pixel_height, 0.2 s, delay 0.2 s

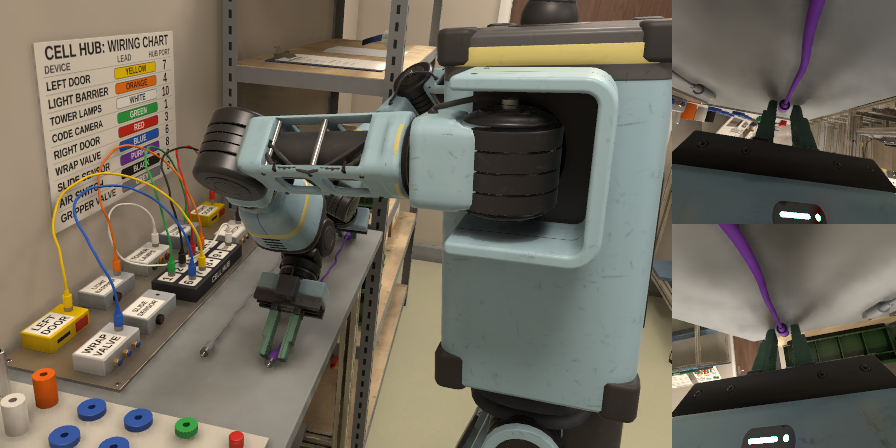R 62 528 1308, 15 65 75, -98 0 20, 20. L -63 529 796, -21 64 -74, 96 0 -28, 20. Base. Camera 546, 2 36 93, 100 -6 0

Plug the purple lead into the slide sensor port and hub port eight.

R347233013500500500500 L273352014 B500500500
